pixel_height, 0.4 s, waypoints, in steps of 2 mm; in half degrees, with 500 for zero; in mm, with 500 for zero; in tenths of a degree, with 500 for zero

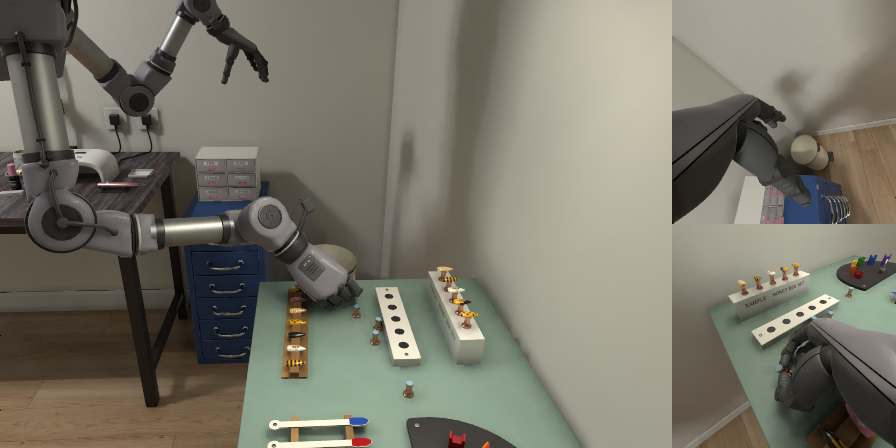R 30 522 816, 38 80 47, 66 13 -74, 0, tips 15 35 108, 21 54 109, 5 43 68, -12 41 60, -27 39 55. L -249 215 1418, 0 100 0, -87 0 -50, 96, tips 15 12 123, 26 -105 124, 5 -106 125, -16 -106 122, -40 -102 103. Base. Camera 1331, 1 42 91, 100 -2 0

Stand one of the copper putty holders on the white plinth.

R344293402500500500501t501503499i500498498m500500500r500499500l500500500 B500500500
